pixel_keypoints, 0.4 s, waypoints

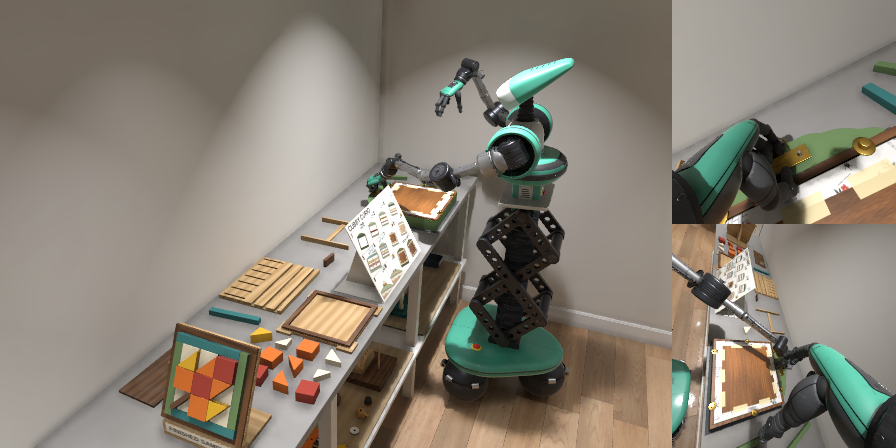R 512 -503 2517, 1 90 43, -89 21 -40, 96, tips 16 -12 123, 23 106 124, 6 105 125, -10 40 66, -21 39 59. L 201 -149 2697, 13 77 62, 90 17 -40, 10, tips 18 -29 107, 18 -64 108, 6 -44 64, -10 -42 58, -22 -41 52. Base. Camera 1089, 0 -90 -43

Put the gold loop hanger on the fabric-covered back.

R614292500621330499603335501t499510501i500488501m500491500r500500500l500500500 L538422500542453501538452499t500499500i500501500m500500500r500500500l500500500 B500500500
